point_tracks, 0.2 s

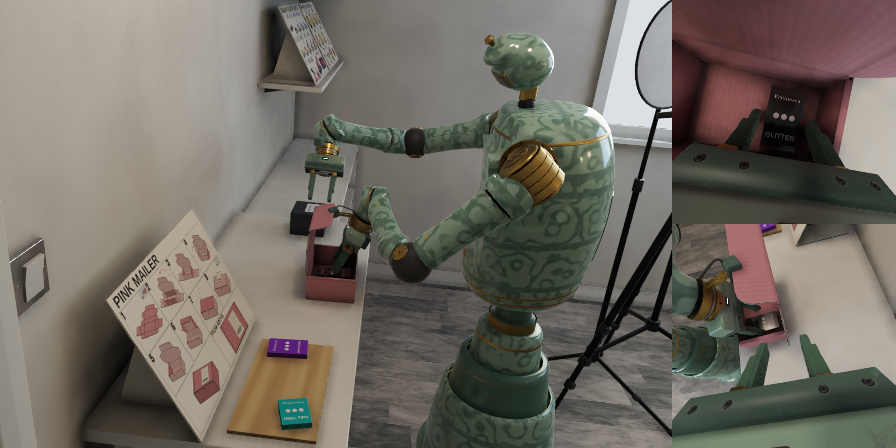R -46 -79 1697, -14 95 -27, -99 -13 6, 44. L 2 106 1640, -48 80 35, 6 -37 93, 63. Base. Camera 1551, 7 -93 -37
0: (325.3, 156.5, 1.730)
1: (330.1, 196.9, 1.695)
2: (307.9, 193.9, 1.699)
10: (357.5, 226.7, 1.598)
11: (336.6, 255.2, 1.679)
12: (334.9, 268.3, 1.602)
base: (0.000, 0.000, 0.000)

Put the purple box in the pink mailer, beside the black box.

0: (325.3, 156.5, 1.729)
1: (330.1, 196.9, 1.695)
2: (308.0, 193.9, 1.699)
10: (362.6, 215.0, 1.586)
11: (341.4, 244.3, 1.666)
12: (340.0, 256.9, 1.589)
